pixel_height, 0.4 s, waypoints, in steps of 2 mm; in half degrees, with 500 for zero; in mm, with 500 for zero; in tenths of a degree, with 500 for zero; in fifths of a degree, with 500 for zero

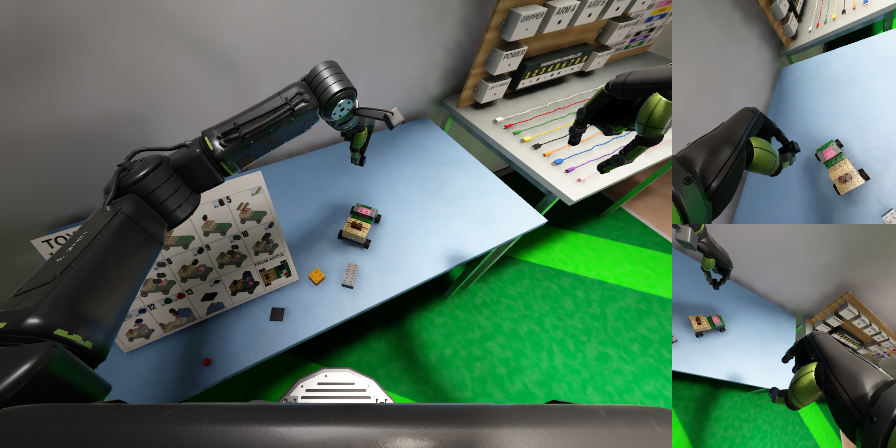R 358 244 304, 0 100 -1, -17 1 99, 27, tips 15 17 124, 15 76 125, 6 43 74, -10 41 66, -21 39 60. L 51 409 488, 0 100 0, -46 0 -89, 3, tips 16 -35 124, 16 -60 125, 7 -45 62, -10 -43 56, -22 -42 51. Base. Head 0 54. Camera 1417, 0 81 59, 100 0 0

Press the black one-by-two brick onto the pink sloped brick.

R590149586500500500501t500500500i500500500m500500499r500500499l501500500 L367183459500494500497t503483494i502515495m500500500r500499500l501501501 B500500500
